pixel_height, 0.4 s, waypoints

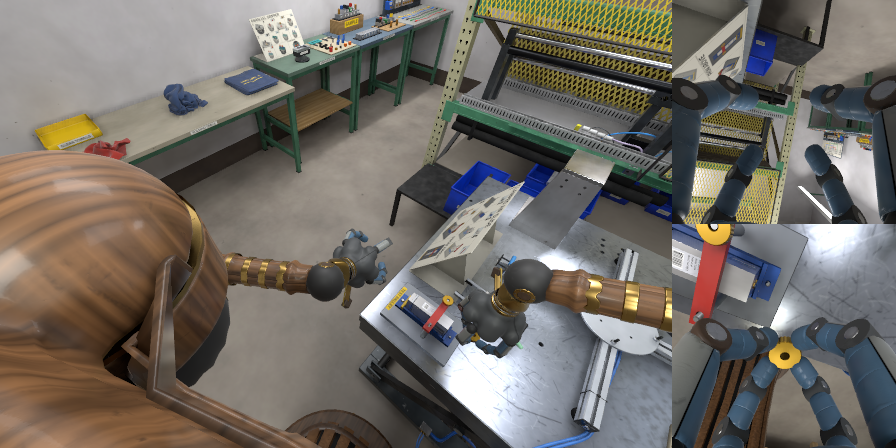R 361 751 263, 0 100 0, 42 0 -91, 24, tips 0 -21 178, 23 0 178, 0 23 177, -21 0 178. L 108 697 489, 47 58 67, -71 70 -10, 72, tips 0 46 179, 46 0 179, 0 -45 178, -45 0 179. Base. Camera 926, 0 76 65, 100 0 0

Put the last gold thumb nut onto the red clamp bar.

R436318167500482501485t500511495i484500492m500484492r517501490 L371251228500500500501t500500500i500501500m500500500r499499499 B500500500
